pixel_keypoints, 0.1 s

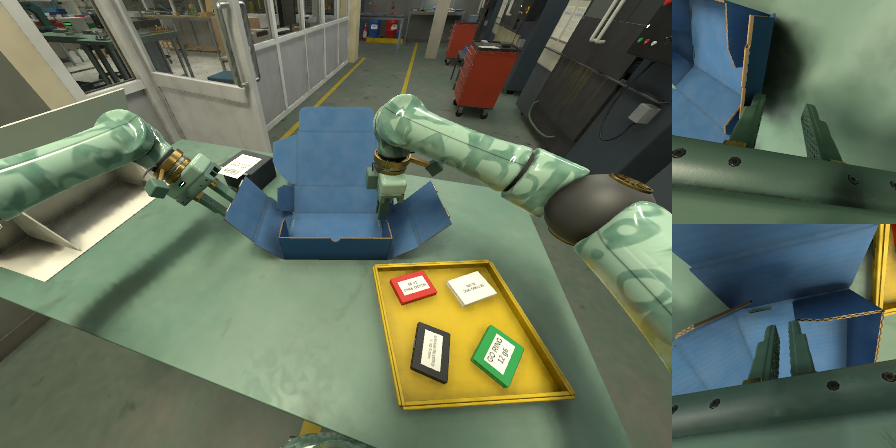R 109 -30 537, 0 70 72, 2 72 -70, 12. L -239 -36 519, 60 56 57, -80 42 43, 40. Base. Head 0 46. Camera 440, 0 -69 -72

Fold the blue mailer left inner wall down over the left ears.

R552415499543472504545489494 L337425510382486508397469509 E501500
